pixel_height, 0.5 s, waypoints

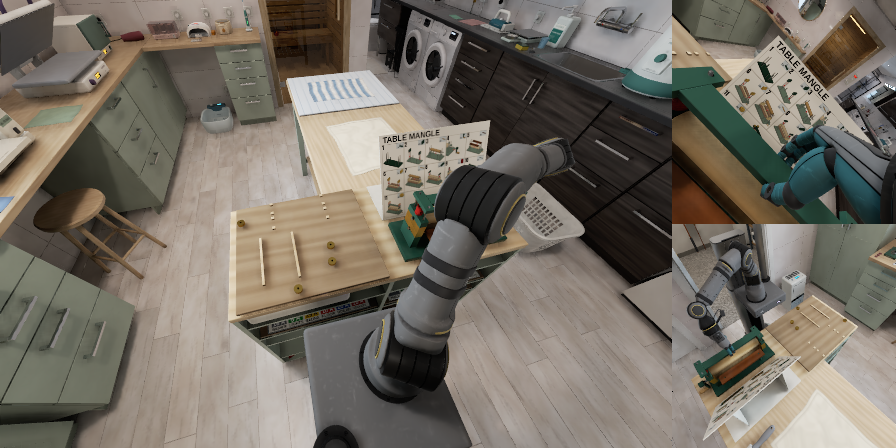R 398 477 495, 0 100 -1, -23 1 97, 30, tips 14 17 105, 18 60 105, 4 60 105. Base. Head -13 52. Camera 685, 0 79 62, 100 0 0

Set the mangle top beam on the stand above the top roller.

R470191207500500500485t503528491i499482494m500491497 E500500
